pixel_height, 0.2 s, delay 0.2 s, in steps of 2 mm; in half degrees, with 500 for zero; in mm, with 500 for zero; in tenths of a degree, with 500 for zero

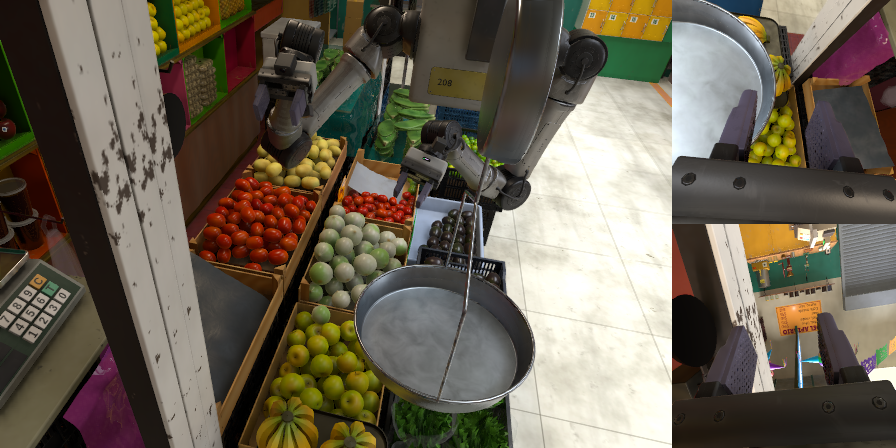R -86 339 786, -20 43 -88, 97 0 -22, 55. L 196 577 904, -46 54 -71, -88 -17 44, 45. Base. Camera 1911, 3 59 80, 100 -5 0

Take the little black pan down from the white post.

R276110786500500500500 L405207652503504477500
